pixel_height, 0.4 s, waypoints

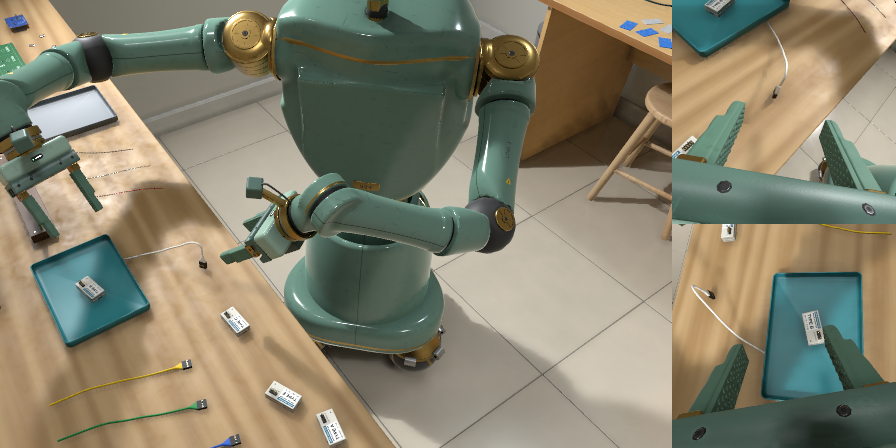R -419 684 704, 50 76 -41, -64 0 -77, 70. L -150 719 688, -71 64 28, 36 0 93, 70. Camera 809, 1 70 71, 100 -1 0

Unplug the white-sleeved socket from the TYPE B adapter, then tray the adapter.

R073214128500500500500 L244231110500500500500
